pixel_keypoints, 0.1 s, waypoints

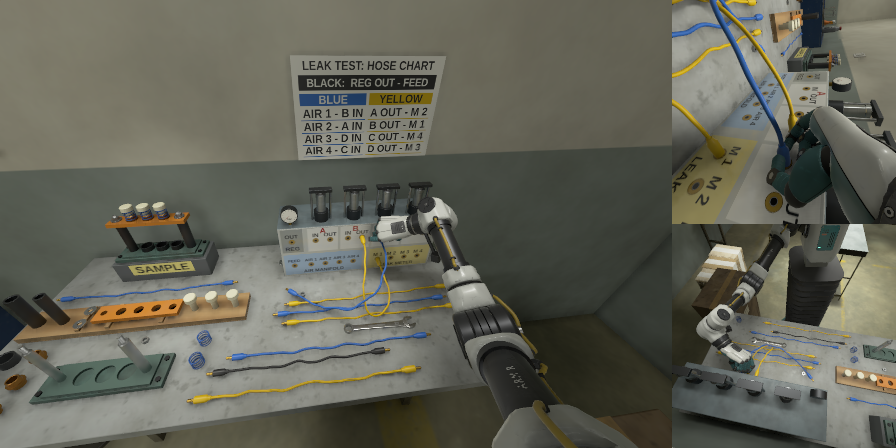R 145 48 829, -21 20 96, -97 9 -23, 2, tips 24 35 106, 18 59 109, 7 45 63, -10 43 56, -22 42 51. Base. Head -22 33. Camera 1498, 0 -83 -56

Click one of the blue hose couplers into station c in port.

R557511498544520497541520500t500498500i500500500m500500500r500499500l501499500 B500500500 E499504
